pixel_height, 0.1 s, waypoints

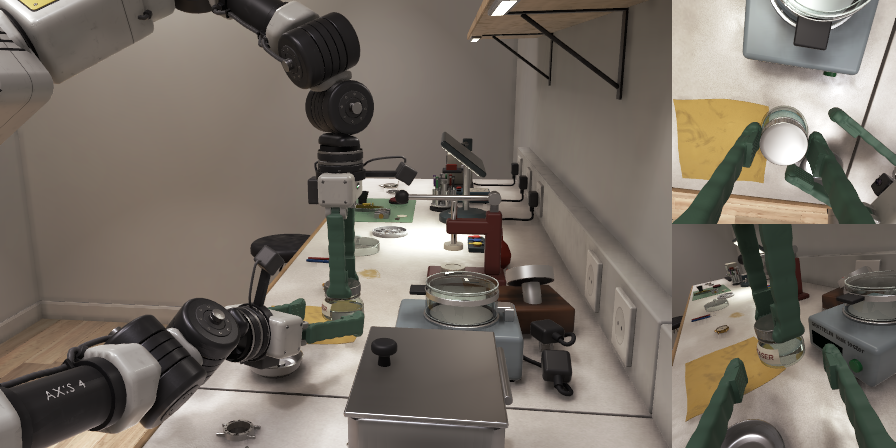R -22 340 877, 55 21 81, 83 0 -56, 85. L 4 300 920, 0 100 -1, -19 -1 -98, 50. Camera 410, 0 23 97, 100 2 0

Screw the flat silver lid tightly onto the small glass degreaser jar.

R311313087500500500500 L352272109500498500491
